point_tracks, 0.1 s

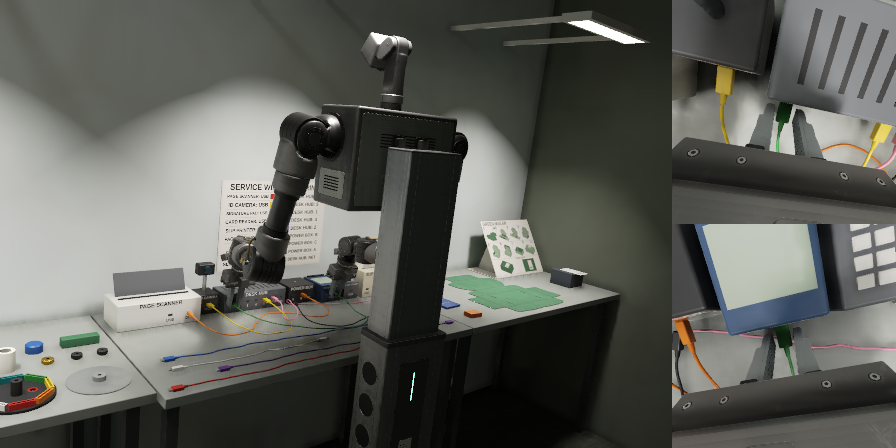R -2 261 2160, -28 87 40, 78 -3 62, 24. L -350 266 1920, -25 90 35, 78 -3 63, 24. Base. Camera 1436, 10 -98 -17
0: (343.4, 264.6, 2.111)
1: (330.0, 291.5, 2.146)
2: (338.9, 290.3, 2.173)
10: (239.5, 270.1, 1.877)
11: (238.5, 300.0, 1.933)
12: (227.1, 301.5, 1.906)
base: (0.000, 0.000, 0.000)

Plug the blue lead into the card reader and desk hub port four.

0: (344.5, 262.7, 2.106)
1: (331.1, 289.7, 2.141)
2: (340.1, 288.4, 2.168)
10: (239.4, 268.0, 1.870)
11: (238.5, 298.0, 1.926)
12: (227.0, 299.5, 1.899)
